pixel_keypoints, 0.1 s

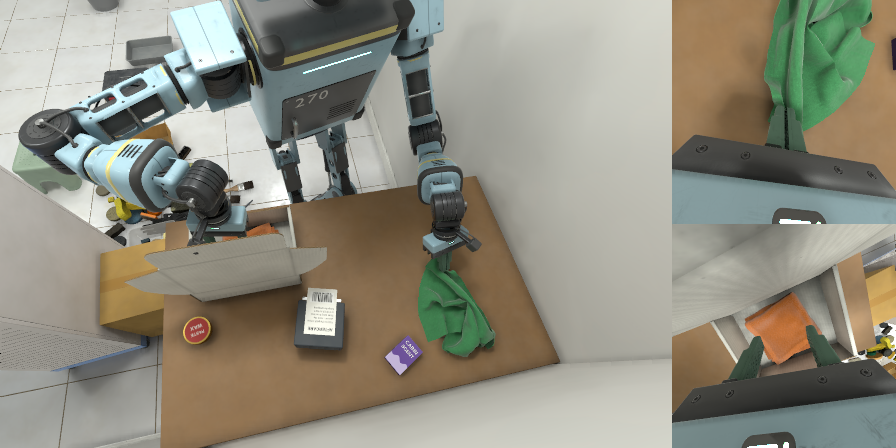R -249 50 747, -5 57 82, -100 0 -6, 60. L 308 118 912, 17 78 61, -91 36 -21, 2. Base. Camera 901, 4 -43 -90

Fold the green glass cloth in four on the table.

R379483500409528500375528500 L608512499601563498611556500 B464488553
